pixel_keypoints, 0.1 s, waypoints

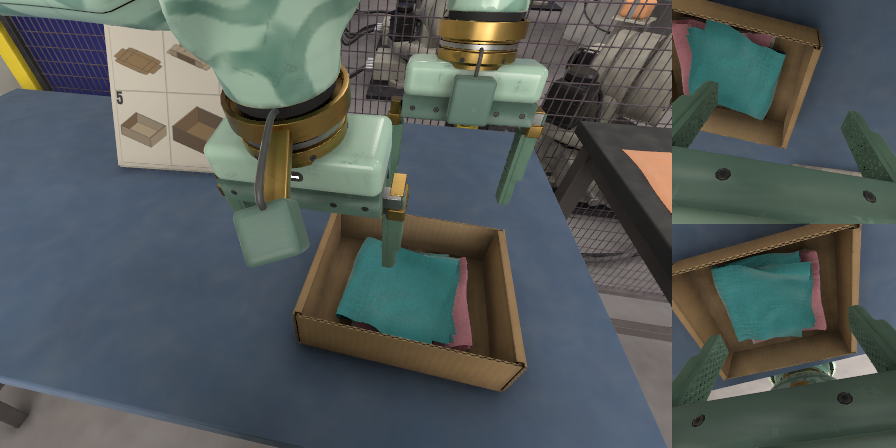R 119 -43 356, -1 82 57, 97 15 -19, 106. L -12 15 297, 10 59 80, -96 -14 23, 108. Base. Head 12 44. Camera 374, 0 -72 -70

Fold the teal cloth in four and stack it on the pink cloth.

R696235426595428446735443424 L387323456376493474516517460 B500499500 E498500
